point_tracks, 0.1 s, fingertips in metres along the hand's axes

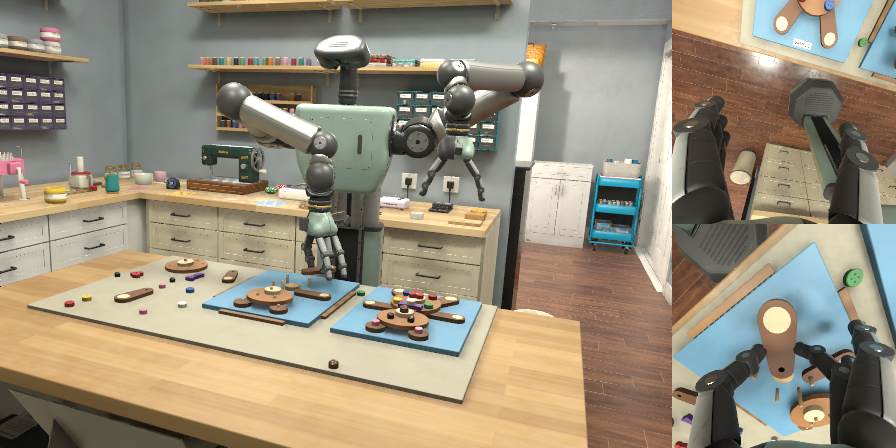R -46 110 1462, -3 98 19, 61 17 -77, 31, tips 0 -30 145, 23 78 145, 0 18 146, -23 77 145. L 303 -83 1471, -4 98 20, -98 -8 20, 126, tips 0 76 145, 23 -74 147, 0 -74 147, -23 -74 147. Base. Camera 1324, 4 -98 -19
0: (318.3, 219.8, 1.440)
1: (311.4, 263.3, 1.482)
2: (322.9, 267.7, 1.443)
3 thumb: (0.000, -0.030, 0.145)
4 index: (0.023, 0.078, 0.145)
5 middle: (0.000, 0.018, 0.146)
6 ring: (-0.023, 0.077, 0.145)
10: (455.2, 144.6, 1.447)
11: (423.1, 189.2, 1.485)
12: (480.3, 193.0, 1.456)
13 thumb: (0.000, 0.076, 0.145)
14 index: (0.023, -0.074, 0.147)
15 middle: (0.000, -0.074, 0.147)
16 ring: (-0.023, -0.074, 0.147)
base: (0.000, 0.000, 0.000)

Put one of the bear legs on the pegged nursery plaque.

0: (318.9, 220.2, 1.438)
1: (313.6, 264.2, 1.475)
2: (321.9, 267.4, 1.447)
3 thumb: (0.000, -0.013, 0.140)
5 middle: (0.000, -0.003, 0.137)
6 ring: (-0.023, 0.077, 0.146)
10: (455.2, 144.6, 1.447)
11: (423.2, 189.2, 1.485)
12: (480.3, 193.0, 1.456)
